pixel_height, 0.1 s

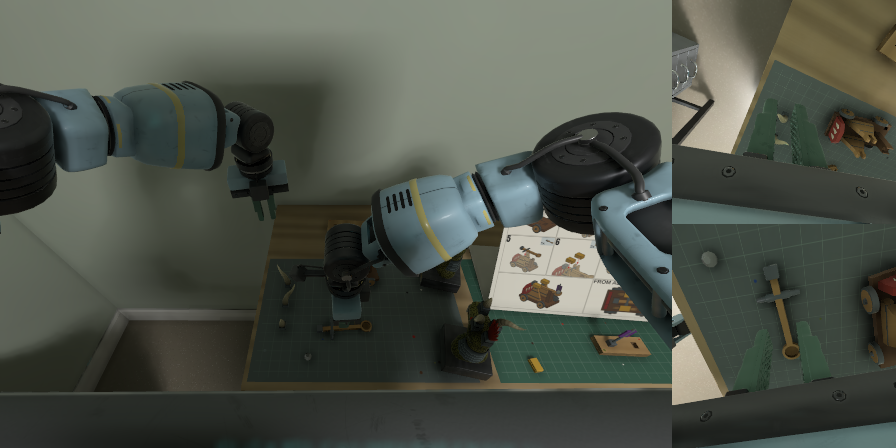R 15 577 284, -1 100 0, -6 0 100, 25. L -154 469 470, 0 100 0, 98 0 20, 15. Base. Camera 643, 0 73 68, 100 0 0

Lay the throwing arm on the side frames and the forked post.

R342316056500500500500 L266213174500500500500 B500500500
